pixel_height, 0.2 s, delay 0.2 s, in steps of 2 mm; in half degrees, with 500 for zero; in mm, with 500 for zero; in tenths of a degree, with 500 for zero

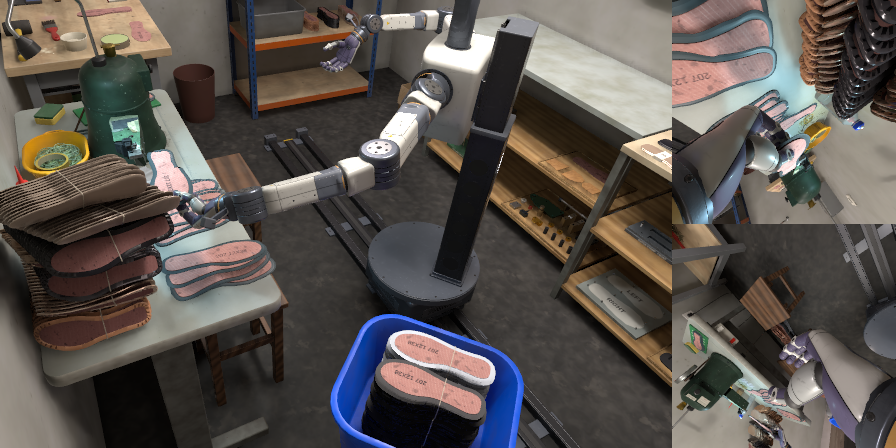R 6 789 1883, -78 -1 -63, -10 99 10, 47, tips 15 16 125, 21 78 125, 4 78 125, -13 78 122, -28 80 109. L -336 787 986, -81 -18 56, 23 -97 2, 0, tips 15 -38 125, 21 -53 126, 4 -52 124, -13 -49 121, -28 -51 109. Base. Camera 1706, 4 65 76, 100 -6 0

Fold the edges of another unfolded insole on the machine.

R324056458500500500501t500500500i500500500m500500500r500500500l500500500 L208178463500512500500t500487495i499508497m500501500r501503499l500500500 B500500500
